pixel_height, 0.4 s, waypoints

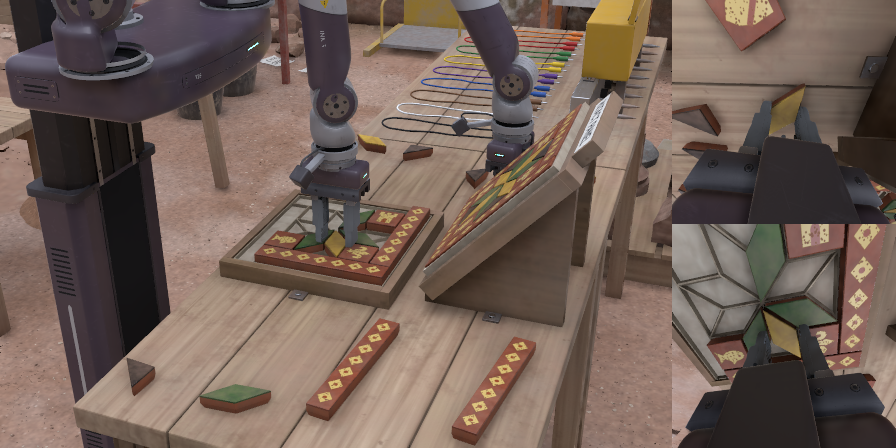R -16 655 1247, -1 100 0, 92 0 -38, 39. L 277 683 1401, 0 100 0, -53 0 -85, 33. Base. Camera 711, -1 45 89, 100 3 0

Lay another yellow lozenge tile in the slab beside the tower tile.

R336232072500501500508 L504183064500497500467 B500500500
